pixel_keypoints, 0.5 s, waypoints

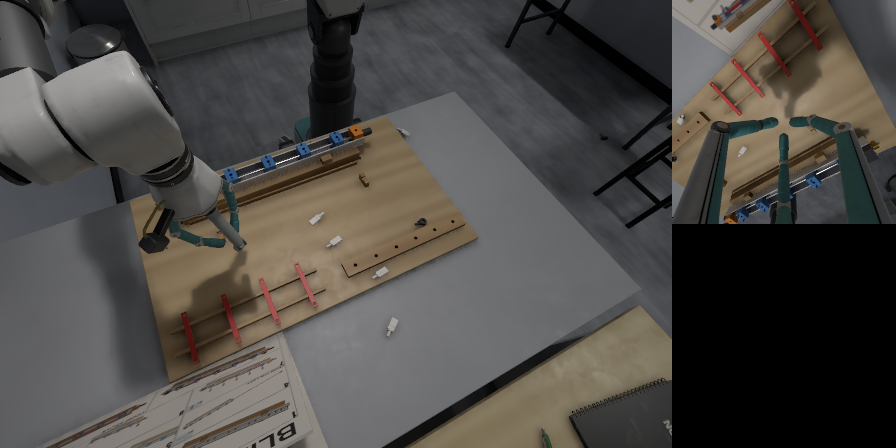R -177 25 558, 6 44 89, -74 -58 33, 20, tips 0 -17 199, 14 8 199, -14 8 199. Base. Camera 607, 3 -49 -87

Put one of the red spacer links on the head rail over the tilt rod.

R430506499454554510433557481t500500500i500500500m500500500 B501500500
